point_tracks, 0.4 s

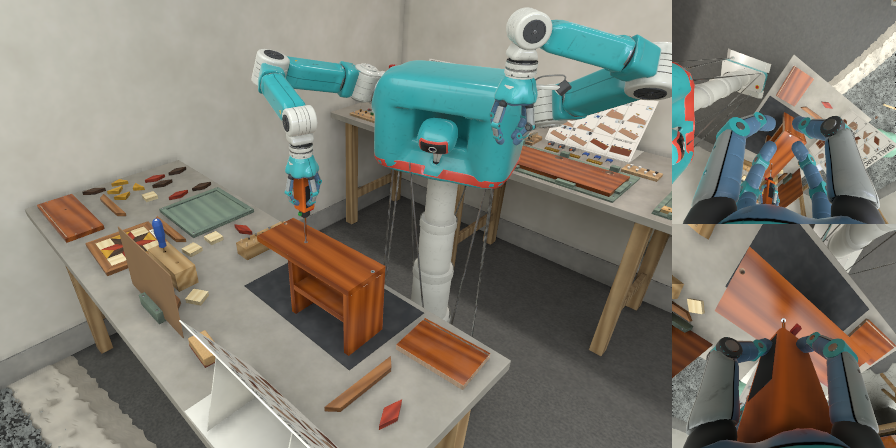R -85 -67 1264, 1 85 53, 64 40 -66, 35, tips 0 -25 122, 27 0 122, 0 23 122, -22 0 122. L 364 -185 1013, 1 86 52, 56 43 -71, 29, tips 0 21 123, 22 0 123, 0 -21 123, -22 0 123. Base. Camera 967, -2 -85 -52
0: (300.5, 155.8, 1.201)
1: (296.7, 193.9, 1.282)
2: (309.0, 201.6, 1.246)
3: (0.000, -0.025, 0.122)
4: (0.027, 0.000, 0.122)
5: (0.000, 0.023, 0.122)
6: (-0.022, 0.000, 0.122)
10: (518.0, 77.8, 0.951)
11: (516.9, 138.8, 0.995)
12: (497.8, 131.9, 1.030)
13: (0.000, 0.021, 0.123)
14: (0.022, 0.000, 0.123)
15: (0.000, -0.021, 0.123)
16: (-0.022, 0.000, 0.123)
base: (0.000, 0.000, 0.000)

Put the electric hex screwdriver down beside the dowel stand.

0: (299.4, 157.9, 1.205)
1: (297.5, 196.8, 1.282)
2: (306.9, 202.2, 1.257)
3: (-0.001, 0.008, 0.100)
4: (-0.018, 0.000, 0.086)
5: (0.000, -0.021, 0.083)
6: (0.021, 0.000, 0.084)
10: (517.3, 78.2, 0.950)
11: (516.2, 139.2, 0.994)
12: (497.2, 132.3, 1.029)
